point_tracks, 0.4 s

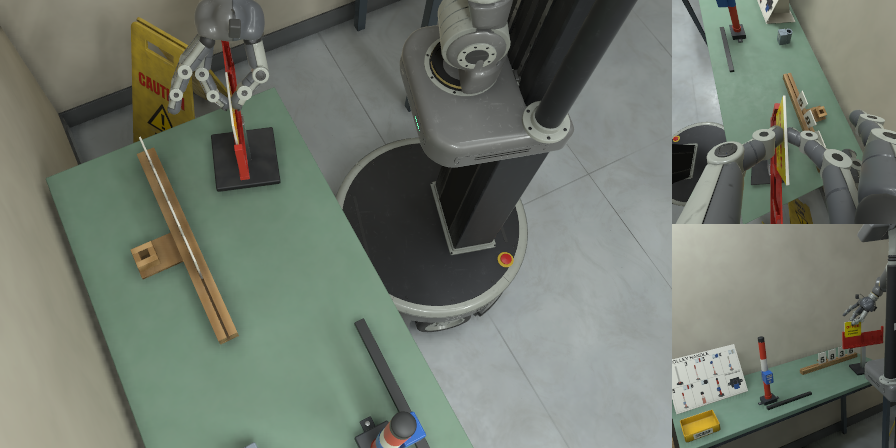R -182 -218 1152, -6 88 47, -98 2 -18, 0, tips 0 -11 175, 30 94 176, 0 9 177, -30 95 176. Base. Camera 1310, 2 -40 -92
0: (228.8, 26.0, 1.096)
1: (235.4, 96.9, 1.154)
2: (223.7, 96.8, 1.150)
3: (0.000, -0.011, 0.175)
4: (0.030, 0.094, 0.176)
5: (0.000, 0.009, 0.177)
6: (-0.030, 0.095, 0.176)
base: (0.000, 0.000, 0.000)

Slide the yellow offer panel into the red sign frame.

0: (232.4, 42.3, 1.134)
1: (238.6, 110.2, 1.192)
2: (227.2, 110.1, 1.188)
3: (0.000, 0.011, 0.163)
5: (0.000, -0.027, 0.155)
